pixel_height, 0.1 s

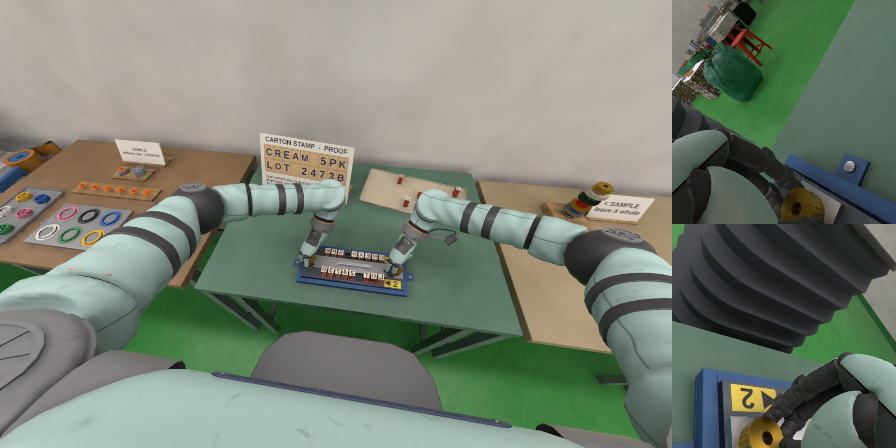R 166 588 271, 1 100 -6, -77 -4 -64, 0, tips 1 40 99, 20 51 106, 5 48 104. L -73 589 306, 1 100 -2, 49 1 87, 17, tips 20 -23 104, 21 -55 106, 3 -51 104. Base. Head 8 52. Camera 630, 0 81 59, 100 0 0

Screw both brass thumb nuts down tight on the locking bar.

R396268041501499499500t512500500i499493497m500498498 L310257042501500501485t497495499i499504499m501502499 B500500500 E499500
